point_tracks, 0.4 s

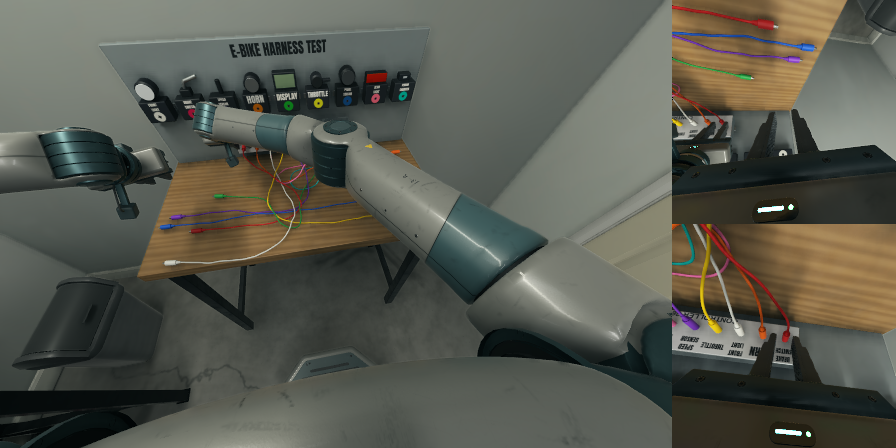R -324 -275 779, -13 -14 98, -99 14 -11, 28. L -457 -121 578, -32 -9 94, -89 37 -27, 28. Base. Camera 561, 0 -59 -81
0: (230.3, 135.5, 0.661)
1: (248.9, 143.1, 0.781)
2: (234.6, 144.5, 0.776)
10: (133.5, 169.8, 0.465)
11: (147.3, 179.1, 0.571)
12: (168.1, 173.2, 0.584)
base: (0.000, 0.000, 0.000)

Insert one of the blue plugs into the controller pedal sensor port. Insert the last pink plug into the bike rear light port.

0: (243.2, 131.0, 0.617)
1: (267.4, 140.8, 0.734)
2: (253.0, 140.0, 0.736)
10: (148.3, 175.5, 0.482)
11: (150.0, 188.2, 0.578)
12: (169.5, 179.6, 0.597)
